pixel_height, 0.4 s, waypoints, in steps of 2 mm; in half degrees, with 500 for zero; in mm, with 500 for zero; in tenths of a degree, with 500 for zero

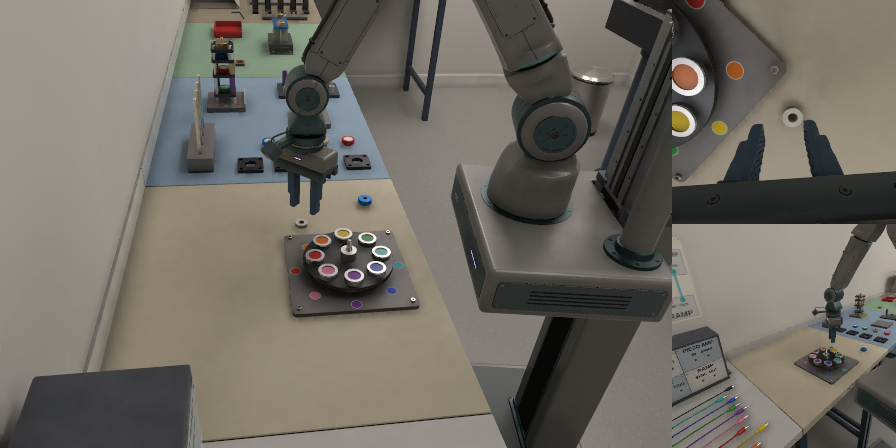R -31 583 879, 0 100 -1, -83 1 55, 36. Base. Camera 1490, 3 58 81, 100 -5 0

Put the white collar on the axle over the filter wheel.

R301207445500489500500 B500500500
